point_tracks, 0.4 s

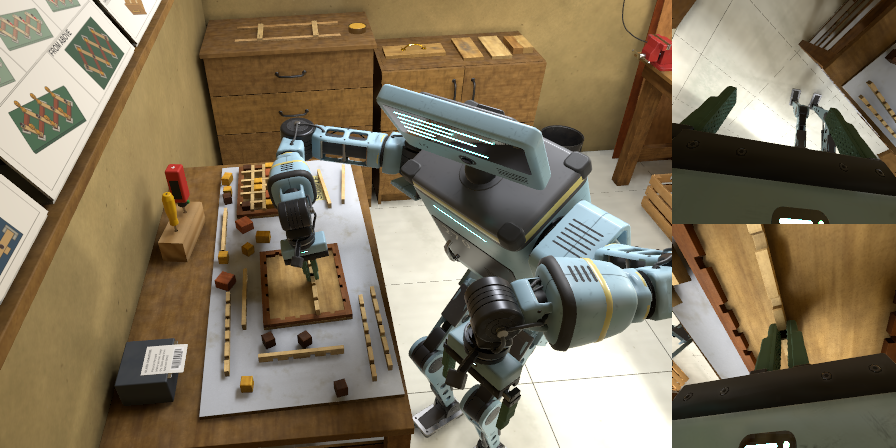R -62 132 1440, 17 75 64, -98 22 0, 9. L 229 282 920, 3 78 63, -58 -50 64, 110. Base. Camera 1057, -3 -78 -63
0: (301.6, 240.3, 1.362)
1: (316.7, 272.7, 1.440)
2: (305.6, 275.2, 1.440)
10: (483.8, 347.5, 0.844)
11: (445.8, 367.4, 0.961)
12: (504.2, 422.3, 0.878)
base: (0.000, 0.000, 0.000)

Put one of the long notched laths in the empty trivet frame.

0: (300.5, 241.2, 1.363)
1: (313.5, 274.3, 1.440)
2: (305.8, 275.9, 1.440)
10: (483.7, 347.9, 0.844)
11: (445.8, 367.7, 0.961)
12: (504.1, 422.6, 0.878)
